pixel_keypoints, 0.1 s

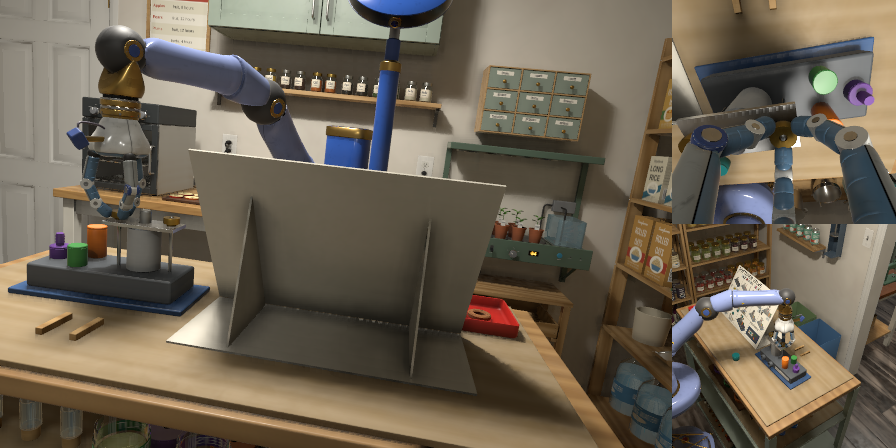R -361 -25 779, -11 98 19, -71 -21 67, 20, tips 0 -18 146, 15 8 146, -17 10 147. Base. Camera 313, 11 -98 -18

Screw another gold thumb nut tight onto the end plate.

R285368502282478504285474500t500507497i488500495m512490493 B500500500
